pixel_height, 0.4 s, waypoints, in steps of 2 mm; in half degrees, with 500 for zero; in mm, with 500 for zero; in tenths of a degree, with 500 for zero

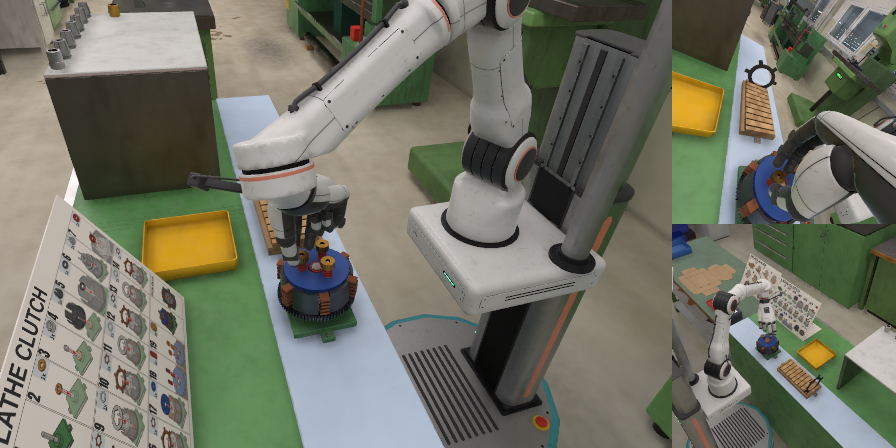R -46 509 626, 1 100 7, 23 -7 97, 24, tips 22 45 176, 34 90 178, 9 92 178, -14 58 86, -31 58 78. Base. Camera 1498, 2 59 81, 100 -4 0

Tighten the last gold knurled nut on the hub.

R299250492501397501496t499502501i499497500m500495499r500499508l501497507 B500500500
